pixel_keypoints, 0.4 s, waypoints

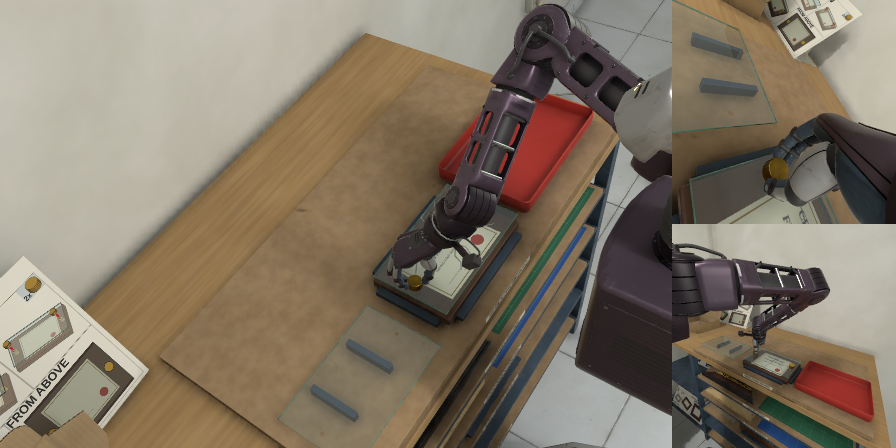R 136 97 1214, 15 62 77, -99 10 11, 21, tips 13 22 105, 20 55 105, 5 56 105, -9 36 47, -19 35 43. Base. Camera 1089, -15 -62 -77

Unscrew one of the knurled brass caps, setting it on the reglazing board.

R572520500591593491564572509t501492499i500506500m500506500r500498503l500498503 B500500500
